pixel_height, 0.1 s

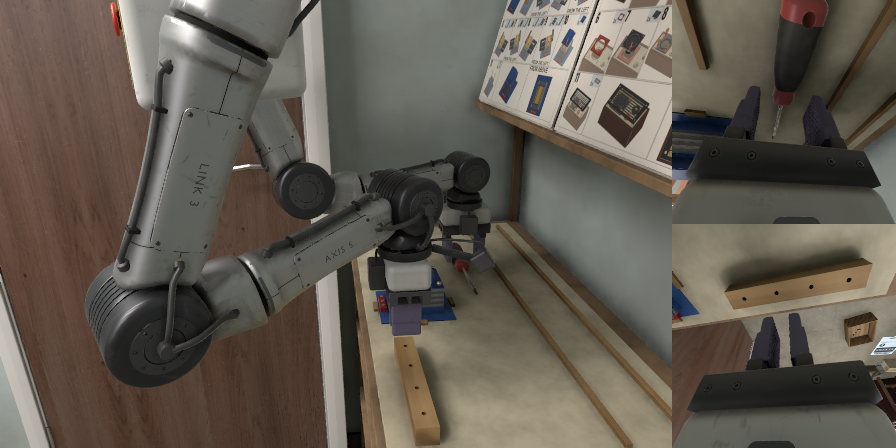R 74 373 615, 0 100 0, 2 0 -100, 15. L 240 438 980, 0 100 0, 100 0 2, 52. Base. Camera 489, -2 34 94, 100 5 0

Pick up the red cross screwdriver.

R404320117500500500500 L461259034 B500500500
